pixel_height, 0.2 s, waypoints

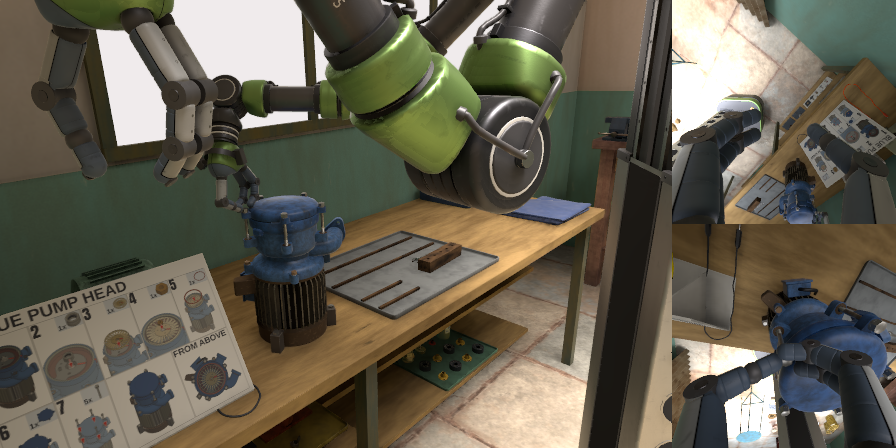R -210 281 978, 19 98 8, 39 -15 91, 3, tips 0 -10 129, 12 3 127, -12 16 132. L -147 55 339, 0 100 1, -97 0 25, 50, tips 0 34 145, 12 -33 147, -12 -33 146. Base. Camera 592, -1 31 95, 100 4 0

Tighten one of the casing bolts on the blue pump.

R242209312500500500517t500490500i500513502m500502499 L131157537500500500499t500500500i500500500m500500500 B500500500
